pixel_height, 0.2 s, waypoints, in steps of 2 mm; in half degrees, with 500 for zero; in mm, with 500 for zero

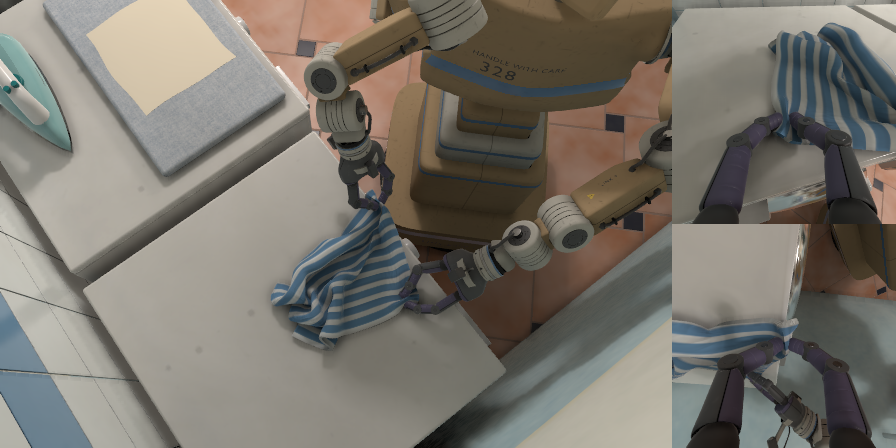R 61 1116 361, 29 88 -38, 77 3 64, 2, tips 0 -8 144, 0 11 145. L 120 1130 175, -80 51 -31, -40 -8 91, 4, tips 0 13 147, 0 -8 148. Camera 1993, -2 96 27, 100 2 0

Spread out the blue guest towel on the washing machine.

R376201438500500500498t500509496i500487494 L409298429501500499496t500471483i500540471
